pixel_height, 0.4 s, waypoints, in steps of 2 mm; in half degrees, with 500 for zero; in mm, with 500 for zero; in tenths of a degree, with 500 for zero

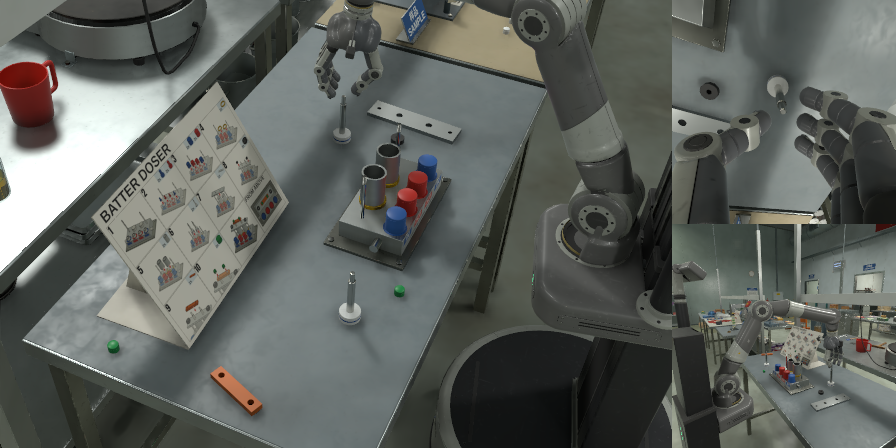R 52 1044 1540, -10 99 2, -98 -10 16, 27, tips 0 -26 176, 30 25 178, 0 24 178, -30 24 178. Base. Camera 2017, 2 69 72, 100 -3 0

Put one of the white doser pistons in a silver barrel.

R343107454500500501501t500499501i500500500m500500500r500500500
